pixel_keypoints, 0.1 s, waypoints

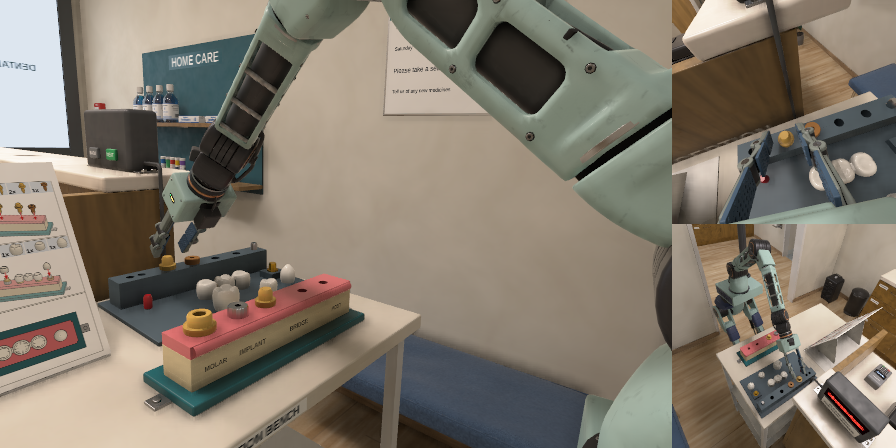R -310 38 794, -55 56 62, 69 -12 71, 42. Camera 315, 4 -98 -20

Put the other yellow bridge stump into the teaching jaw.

R356490511318548510350540509
